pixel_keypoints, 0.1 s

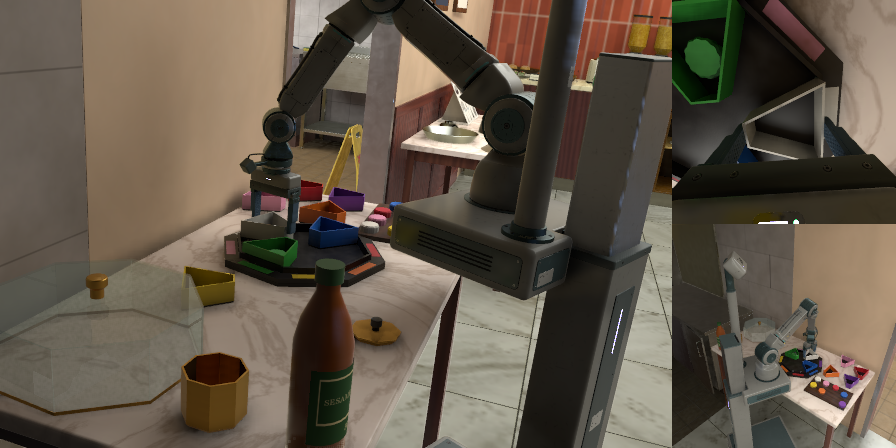R -143 -3 1540, -8 95 31, -81 -24 53, 94. Base. Camera 541, 8 -95 -31

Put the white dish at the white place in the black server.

R440424502454510503419493501 B500500500
